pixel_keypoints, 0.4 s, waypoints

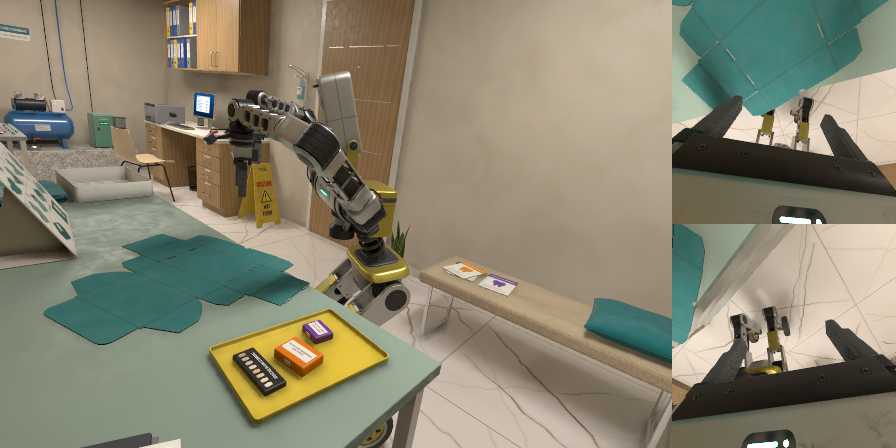R -301 -248 1386, -10 94 31, -30 -33 90, 110. L -272 -105 1056, -10 94 31, -30 -33 89, 110. Base. Camera 476, 10 -94 -31

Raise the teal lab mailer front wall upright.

R420351500421404500417396500 L405380500403436500406452500 B528503612
